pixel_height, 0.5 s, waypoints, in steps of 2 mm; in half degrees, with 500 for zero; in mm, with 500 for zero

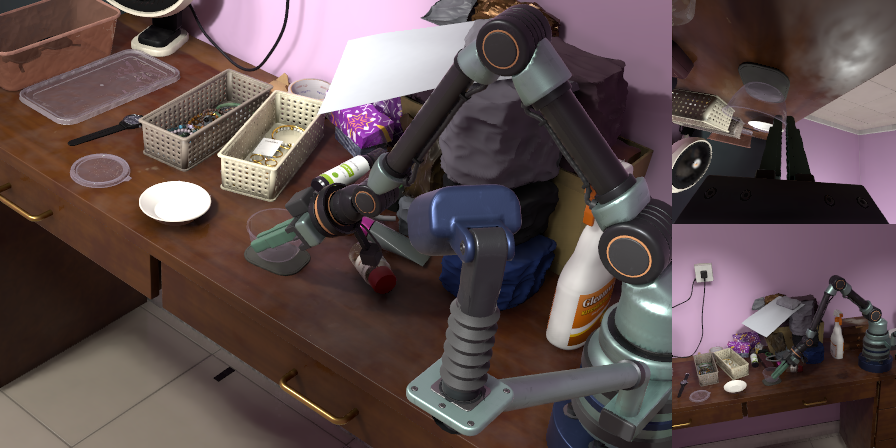R -39 933 1278, -61 67 43, -46 14 -88, 5. Camera 1737, 4 57 82, 100 -7 0

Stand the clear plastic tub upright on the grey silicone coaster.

R262245397500500500495
